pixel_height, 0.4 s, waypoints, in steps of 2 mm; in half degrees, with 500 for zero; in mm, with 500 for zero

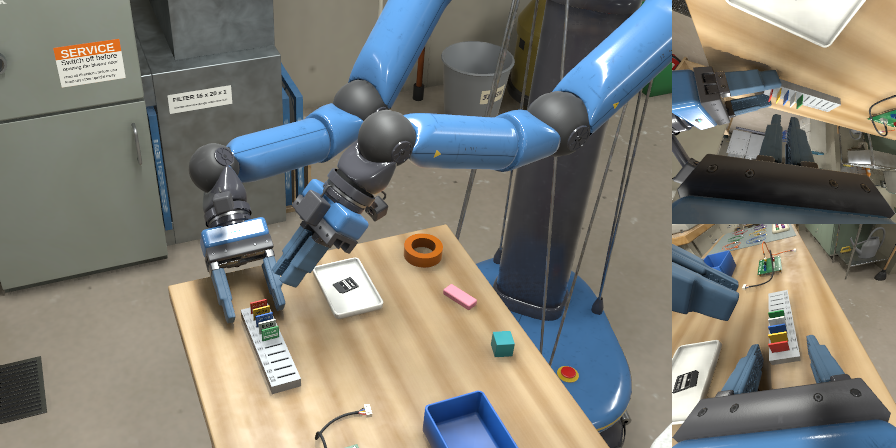R -107 837 860, 31 50 -81, -94 0 -35, 62. L -56 762 849, -58 74 -34, 51 0 -86, 12. Camera 1707, 1 62 78, 100 -1 0

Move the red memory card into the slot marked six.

R253305435500500500464 L288271473500500500500
